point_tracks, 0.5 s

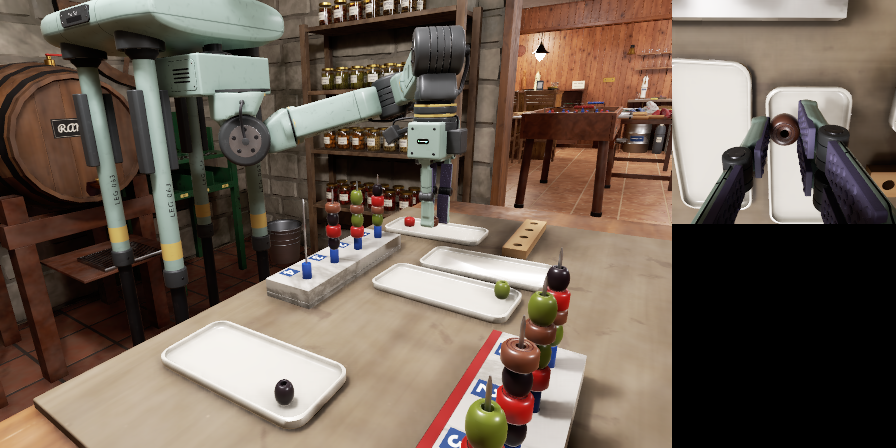R 156 -17 681, 3 96 29, 57 -26 78, 21. Base. Camera 291, -3 -96 -29
0: (433.1, 138.0, 0.646)
1: (425.6, 215.7, 0.665)
2: (435.4, 209.8, 0.697)
base: (0.000, 0.000, 0.000)

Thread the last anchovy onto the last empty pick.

0: (370.6, 99.6, 0.583)
1: (364.4, 186.5, 0.603)
2: (377.6, 181.7, 0.633)
